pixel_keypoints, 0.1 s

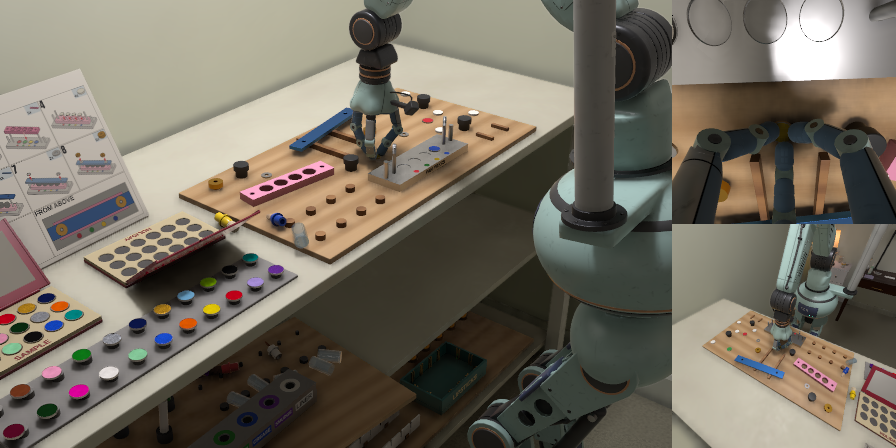R 75 -144 1762, 1 86 50, -95 16 -26, 11, tips 0 -14 145, 11 7 144, -11 7 144. Base. Camera 779, -1 -87 -50

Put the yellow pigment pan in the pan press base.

R539298497543382496533384497t500511494i485491490m515491491
